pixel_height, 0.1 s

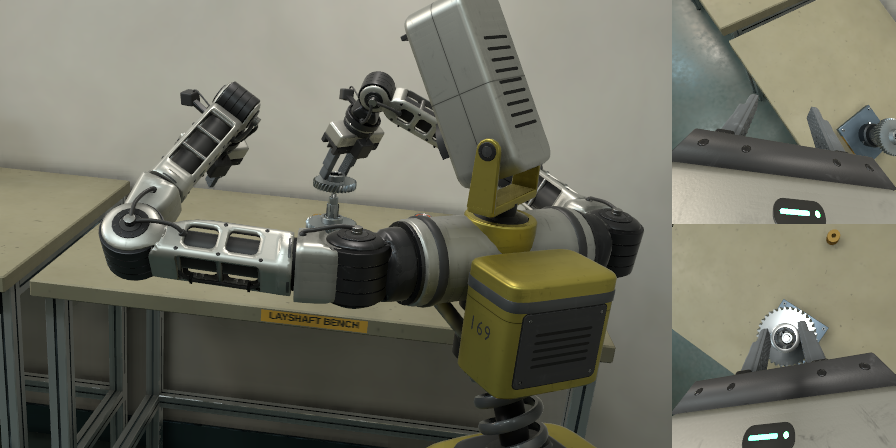R 30 422 1571, -31 86 39, 78 0 63, 39. L -222 399 1343, -41 76 50, 78 0 63, 70. Base. Camera 635, 2 32 95, 100 -8 0

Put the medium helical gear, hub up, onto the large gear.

R334169216500500500490 L191181236500500500500 B500500500
